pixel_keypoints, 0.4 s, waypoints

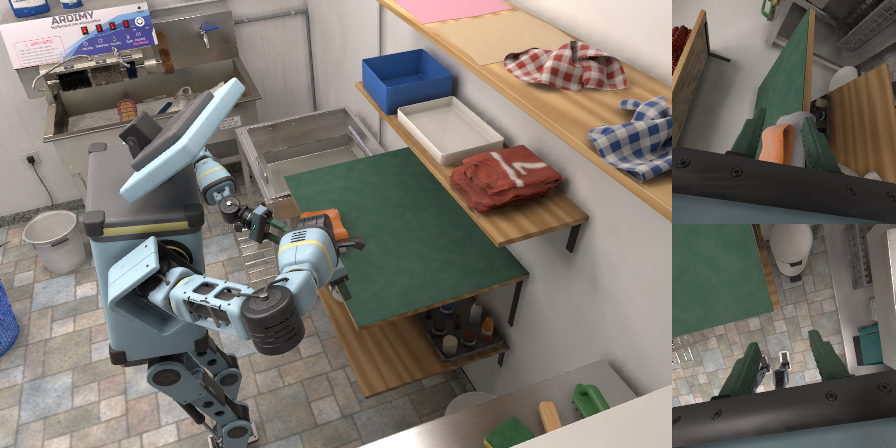R 16 156 1377, 30 68 67, 30 60 -74, 56. L -155 42 1740, 89 41 -21, -22 78 59, 42. Base. Camera 2092, -5 -77 -64

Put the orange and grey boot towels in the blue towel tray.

R491546500 L408503513442531531446508534 B500500500
